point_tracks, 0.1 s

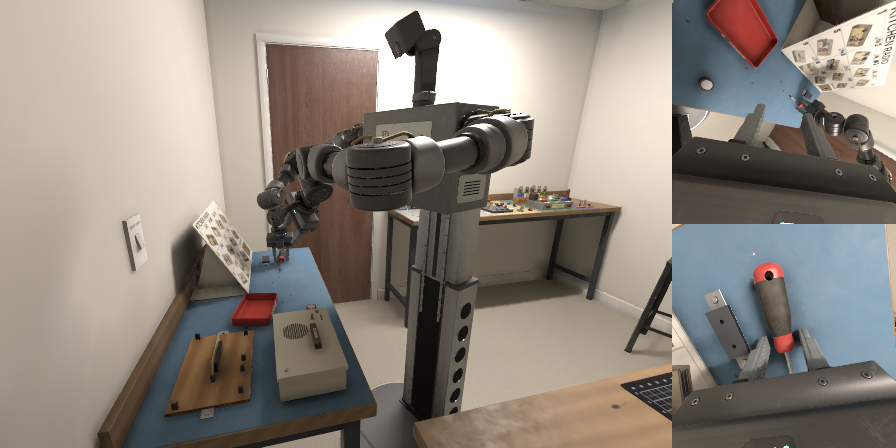R -242 152 1328, -2 89 45, 99 -4 11, 42. L -132 24 882, -39 59 71, -45 -79 41, 52. Base. Camera 518, 0 -96 -27
0: (278.7, 233.6, 1.273)
1: (273.5, 257.6, 1.324)
2: (287.6, 256.9, 1.331)
10: (303.1, 205.5, 0.797)
11: (285.5, 221.4, 0.897)
12: (295.0, 240.9, 0.868)
base: (0.000, 0.000, 0.000)

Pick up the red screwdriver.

0: (278.8, 234.1, 1.274)
1: (273.5, 258.0, 1.325)
2: (287.6, 257.3, 1.332)
base: (0.000, 0.000, -0.001)
